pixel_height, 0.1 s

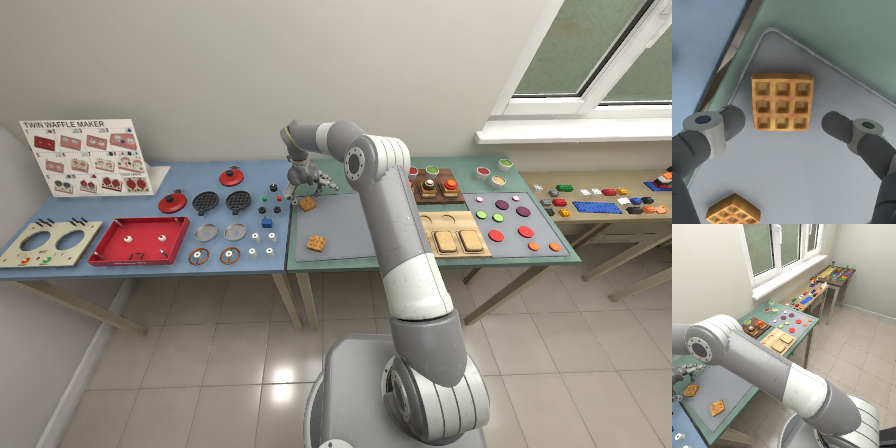R -117 727 694, 2 100 1, 85 -2 53, 63, tips 0 -44 169, 30 124 157, 0 42 172, -30 124 157. Base. Camera 778, 0 79 61, 100 0 0

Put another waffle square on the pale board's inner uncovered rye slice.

R306200034500497501501t500500500i500500500m500500499r500500500 B500500500
